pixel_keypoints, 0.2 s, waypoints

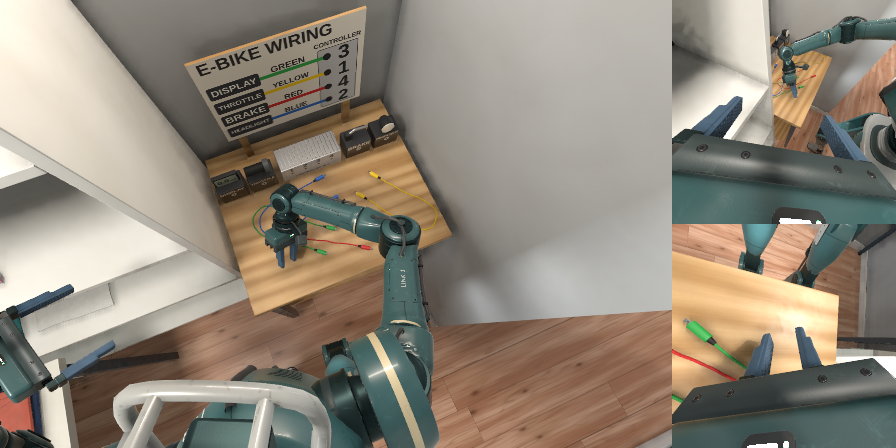R -140 103 980, -7 80 60, -70 39 -60, 32. L -416 159 568, 58 -40 71, 66 75 -11, 110. Base. Camera 1836, -1 -30 -95

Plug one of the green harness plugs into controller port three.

R448507501465544505451561509 L158717500 B500500500
